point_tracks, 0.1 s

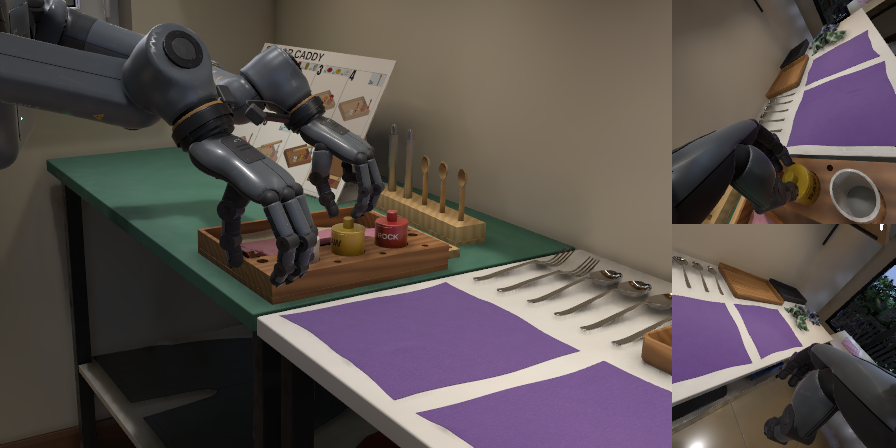R -74 37 944, -1 96 28, 88 15 -45, 55, tips 16 11 124, 27 82 125, 6 83 125, -16 83 121. L 16 -23 1325, 7 96 29, -95 -3 32, 22, tips 16 -26 123, 25 -63 124, 6 -65 124, -13 -41 61. Base. Camera 1264, 2 -96 -29
0: (262.7, 145.5, 0.910)
1: (233.8, 253.0, 0.961)
2: (294.7, 264.9, 0.927)
3: (0.016, 0.011, 0.124)
4: (0.027, 0.082, 0.125)
5: (0.006, 0.083, 0.125)
6: (-0.016, 0.083, 0.121)
10: (340.5, 126.0, 1.291)
11: (332.5, 206.7, 1.332)
12: (359.5, 207.4, 1.318)
13: (0.016, -0.026, 0.123)
14: (0.025, -0.063, 0.124)
15: (0.006, -0.065, 0.124)
16: (-0.013, -0.041, 0.061)
base: (0.000, 0.000, 0.000)

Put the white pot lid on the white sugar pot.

0: (262.4, 145.4, 0.910)
1: (233.3, 252.8, 0.961)
2: (294.6, 264.8, 0.927)
4: (0.026, 0.083, 0.125)
6: (-0.015, 0.083, 0.121)
10: (338.5, 109.7, 1.305)
11: (329.0, 190.0, 1.345)
12: (356.2, 190.7, 1.333)
13: (0.016, -0.027, 0.123)
14: (0.025, -0.065, 0.124)
15: (0.006, -0.066, 0.124)
16: (-0.013, -0.040, 0.066)
